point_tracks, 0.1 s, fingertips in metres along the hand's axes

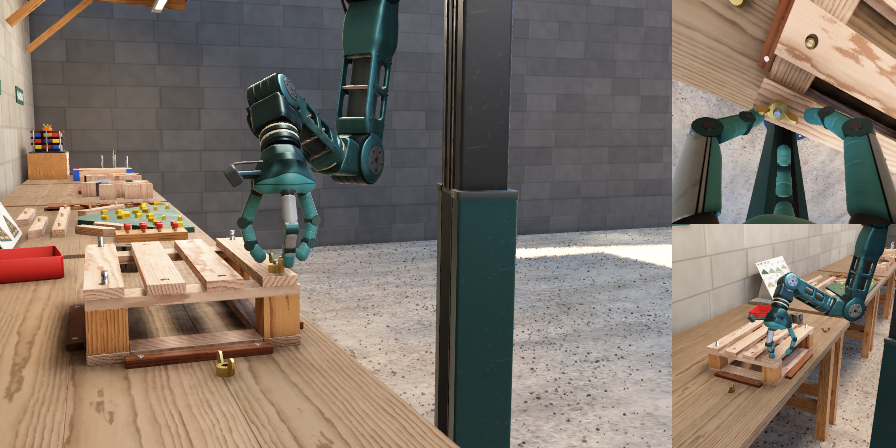R -79 44 1057, 0 99 12, -26 -12 96, 54, tips 0 -35 152, 31 18 153, -31 18 153. Base. Camera 306, 0 -99 -13
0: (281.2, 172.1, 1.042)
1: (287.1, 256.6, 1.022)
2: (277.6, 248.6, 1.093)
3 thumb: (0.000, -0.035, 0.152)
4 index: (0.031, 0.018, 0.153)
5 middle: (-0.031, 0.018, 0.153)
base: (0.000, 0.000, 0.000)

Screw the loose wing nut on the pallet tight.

0: (279.6, 172.4, 1.037)
1: (287.9, 256.6, 1.022)
2: (273.7, 249.9, 1.082)
3 thumb: (0.000, -0.030, 0.152)
4 index: (0.026, 0.015, 0.153)
5 middle: (-0.026, 0.015, 0.153)
